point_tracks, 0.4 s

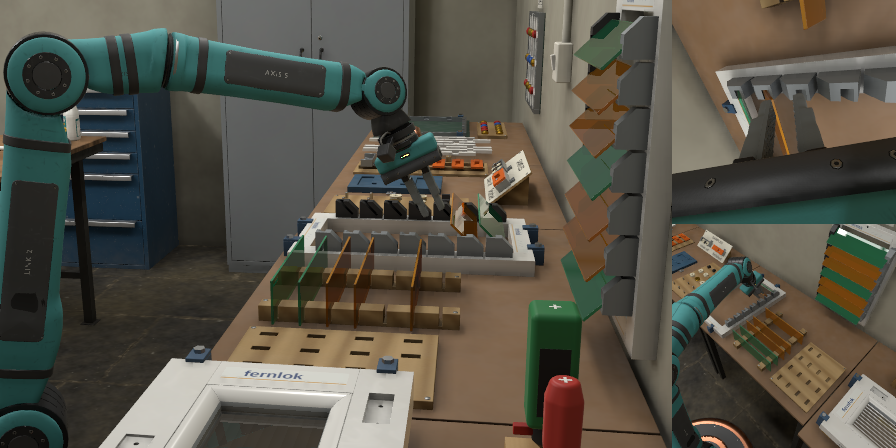R 172 -32 1513, 44 88 17, -88 40 24, 20. Base. Camera 483, -1 -97 -26
0: (401.8, 145.6, 1.493)
1: (440.5, 200.9, 1.509)
2: (420.5, 209.7, 1.518)
base: (0.000, 0.000, 0.000)

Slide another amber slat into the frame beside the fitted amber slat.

0: (411.5, 146.0, 1.377)
1: (434.9, 214.5, 1.401)
2: (411.4, 217.8, 1.409)
